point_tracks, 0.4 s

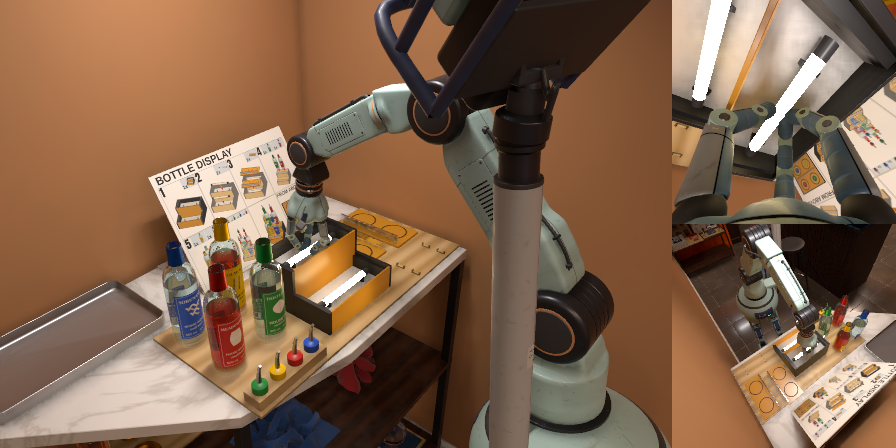R -68 51 1278, -6 83 56, -80 -38 47, 9, tips 0 -19 146, 4 7 146, -8 6 145. Base. Camera 806, -1 -86 -51
0: (307.4, 201.2, 1.211)
1: (310.5, 247.7, 1.271)
2: (300.8, 242.8, 1.285)
3: (0.000, -0.019, 0.146)
4: (0.004, 0.007, 0.146)
5: (-0.008, 0.006, 0.145)
base: (0.000, 0.000, 0.000)

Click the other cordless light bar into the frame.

0: (307.4, 200.5, 1.211)
1: (314.5, 249.2, 1.265)
2: (297.0, 240.1, 1.290)
3: (0.000, -0.028, 0.146)
4: (0.019, 0.013, 0.146)
5: (-0.019, 0.012, 0.146)
